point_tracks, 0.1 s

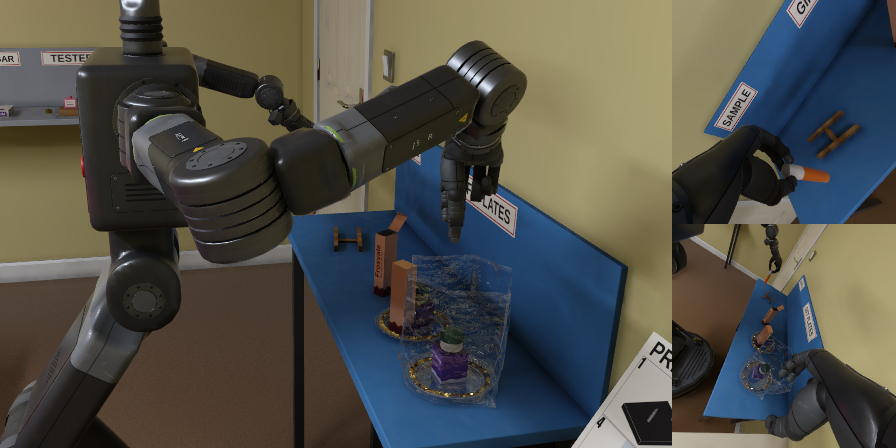R 154 -3 935, -1 94 33, 12 -33 94, 56, tips 15 11 125, 24 82 125, 6 82 126, -10 40 66, -22 39 59. L -58 -142 1813, -1 86 51, -100 -1 -1, 13, tips 16 -31 124, 24 -60 125, 6 -59 126, -10 -42 57, -22 -41 51. Base. Camera 648, 1 -94 -33
0: (459.4, 129.8, 0.895)
1: (453.9, 230.2, 0.899)
2: (452.1, 211.2, 0.970)
3: (0.015, 0.011, 0.125)
4: (0.024, 0.082, 0.125)
5: (0.006, 0.082, 0.126)
6: (-0.010, 0.040, 0.066)
7: (-0.022, 0.039, 0.059)
10: (312.0, 122.8, 1.752)
11: (305.6, 166.8, 1.813)
12: (318.7, 166.9, 1.813)
13: (0.016, -0.031, 0.124)
14: (0.024, -0.060, 0.125)
15: (0.006, -0.059, 0.126)
16: (-0.010, -0.042, 0.057)
17: (-0.022, -0.041, 0.051)
base: (0.000, 0.000, 0.000)

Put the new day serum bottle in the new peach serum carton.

0: (459.5, 129.6, 0.894)
1: (453.9, 229.9, 0.899)
2: (452.2, 210.9, 0.970)
7: (-0.021, 0.039, 0.059)
10: (319.1, 117.4, 1.699)
11: (316.3, 162.8, 1.761)
12: (324.3, 163.2, 1.759)
13: (0.016, -0.044, 0.121)
14: (0.023, -0.055, 0.123)
15: (0.006, -0.051, 0.123)
16: (-0.011, -0.042, 0.056)
17: (-0.021, -0.041, 0.051)
